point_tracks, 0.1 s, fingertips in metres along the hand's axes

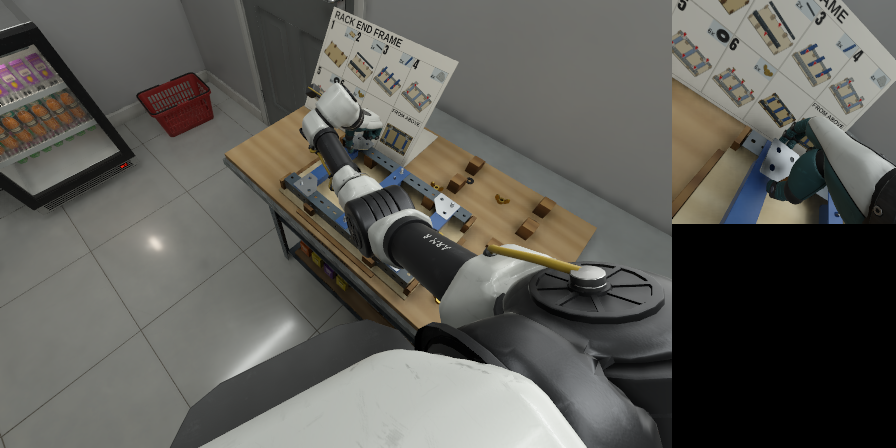R 66 -232 869, 0 50 87, 69 -63 36, 56, tips 15 11 124, 24 82 126, 6 82 125, -10 41 59, -21 41 53. Base. Head -26 57. Camera 709, 0 -54 -84
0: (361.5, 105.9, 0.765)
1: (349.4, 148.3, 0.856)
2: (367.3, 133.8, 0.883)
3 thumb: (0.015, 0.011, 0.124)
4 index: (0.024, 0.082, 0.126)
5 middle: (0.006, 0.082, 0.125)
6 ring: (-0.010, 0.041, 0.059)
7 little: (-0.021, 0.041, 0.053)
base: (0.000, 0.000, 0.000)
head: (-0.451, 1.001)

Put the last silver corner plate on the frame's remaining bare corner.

0: (358.8, 104.5, 0.768)
1: (349.9, 146.5, 0.859)
2: (364.5, 135.1, 0.881)
3 thumb: (0.015, 0.017, 0.125)
4 index: (0.024, 0.080, 0.126)
5 middle: (0.006, 0.078, 0.125)
6 ring: (-0.010, 0.041, 0.060)
7 little: (-0.021, 0.040, 0.054)
